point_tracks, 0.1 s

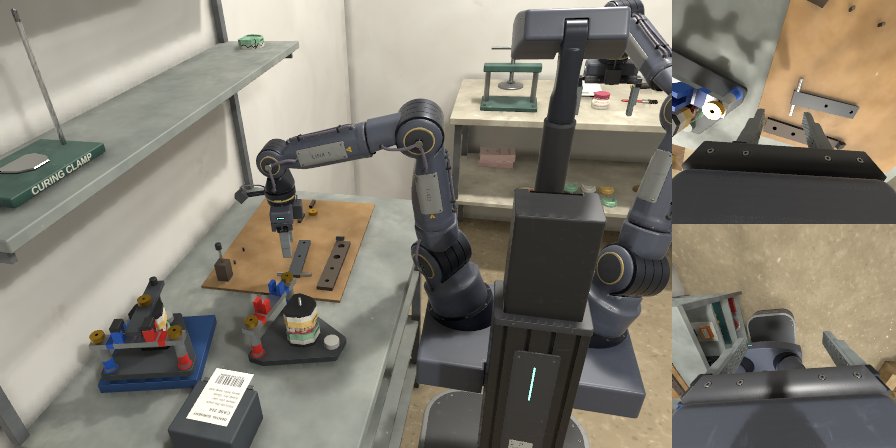R 667 -285 1292, 7 85 53, 96 8 -26, 110. L -114 49 1221, 7 85 52, -3 -52 85, 54. Base. Camera 799, -7 -85 -53
0: (611.5, 60.4, 1.229)
1: (573.3, 108.4, 1.309)
2: (630.4, 109.6, 1.275)
10: (280.4, 199.5, 1.158)
11: (287.6, 235.3, 1.253)
12: (286.0, 252.7, 1.190)
base: (0.000, 0.000, 0.000)

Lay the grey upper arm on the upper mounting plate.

0: (611.6, 60.4, 1.229)
1: (573.4, 108.4, 1.309)
2: (630.4, 109.6, 1.275)
10: (282.4, 198.8, 1.177)
11: (284.9, 234.6, 1.271)
12: (292.7, 250.4, 1.210)
